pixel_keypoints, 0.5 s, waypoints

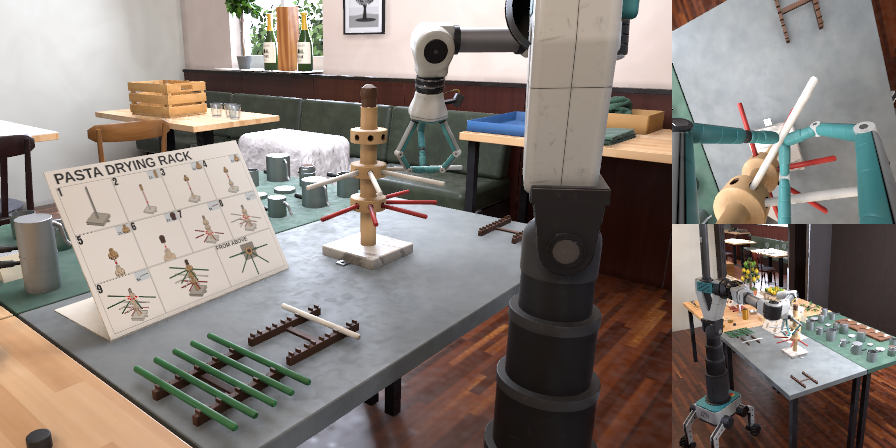R 194 -98 1335, 1 87 49, 1 49 -87, 5, tips 0 -14 166, 6 3 167, -5 4 167. Base. Camera 470, -1 -96 -29

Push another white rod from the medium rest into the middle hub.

R582357500579431497579436502t500507497i491495494m508494494 B500500500
